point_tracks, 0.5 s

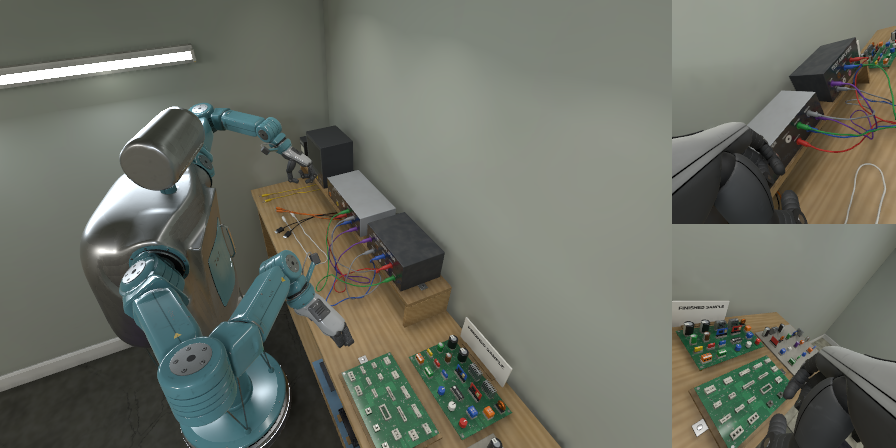R 2 264 825, 19 67 72, 68 44 -59, 11, tips 17 28 106, 18 66 108, 7 43 74. L -123 -146 1282, 3 89 45, -100 1 5, 11, tips 17 -28 106, 18 -65 108, 6 -43 74. Base. Camera 1743, -4 -78 -62
0: (325.2, 309.8, 0.739)
1: (331.6, 330.8, 0.835)
2: (340.6, 339.1, 0.816)
3: (0.017, 0.028, 0.106)
4: (0.018, 0.066, 0.108)
5: (0.007, 0.043, 0.074)
10: (299.0, 150.8, 1.229)
11: (297.1, 183.2, 1.283)
12: (305.6, 183.1, 1.281)
13: (0.017, -0.028, 0.106)
14: (0.018, -0.065, 0.108)
15: (0.006, -0.043, 0.074)
base: (0.000, 0.000, 0.000)

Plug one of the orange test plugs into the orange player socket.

0: (325.2, 310.0, 0.739)
1: (331.6, 330.9, 0.834)
2: (340.7, 339.3, 0.816)
5: (0.007, 0.043, 0.073)
10: (299.1, 152.3, 1.251)
11: (296.9, 183.6, 1.308)
12: (303.2, 184.2, 1.303)
13: (0.018, -0.030, 0.106)
14: (0.018, -0.063, 0.107)
15: (0.007, -0.043, 0.074)
